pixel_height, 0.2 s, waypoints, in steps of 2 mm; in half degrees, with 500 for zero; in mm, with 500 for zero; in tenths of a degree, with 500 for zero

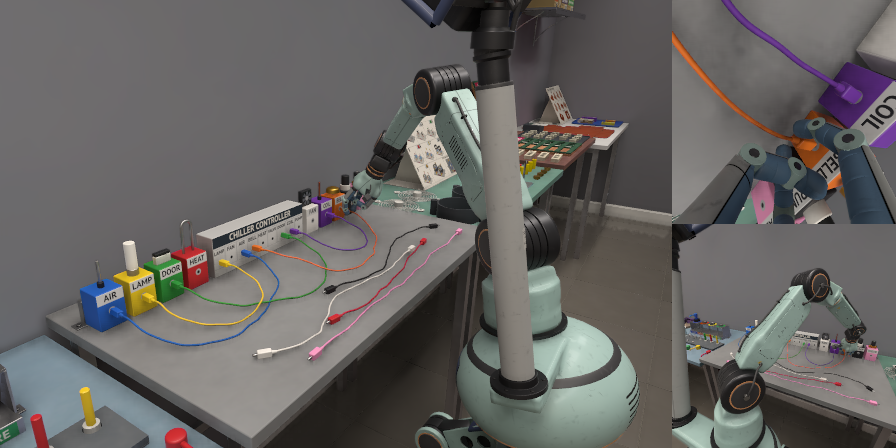R 56 496 1483, -39 88 27, -73 -47 50, 28, tips 0 28 102, 17 10 146, -17 9 147. Base. Camera 1354, 0 34 94, 100 -1 0

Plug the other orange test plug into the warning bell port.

R352210429500500500488t500500499i492495500m508496500
